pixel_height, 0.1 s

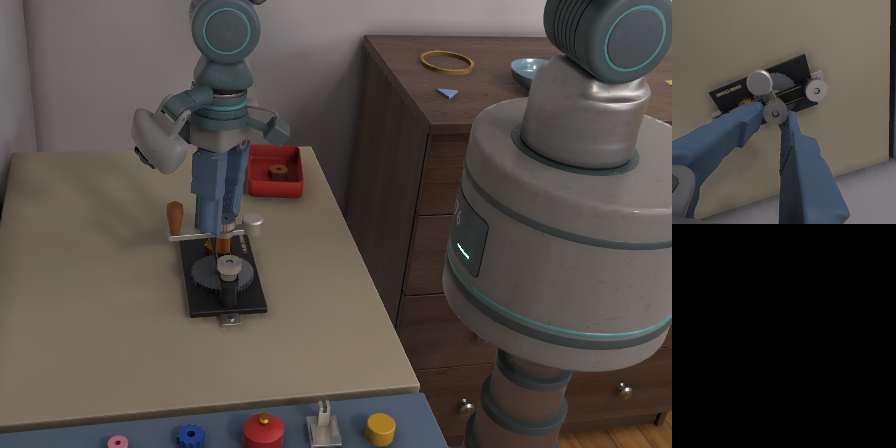R -101 555 886, -3 100 -6, -40 -7 -91, 27. Base. Camera 652, 5 52 85, 100 -10 0

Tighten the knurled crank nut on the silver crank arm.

R210221097500497500515 B500500500
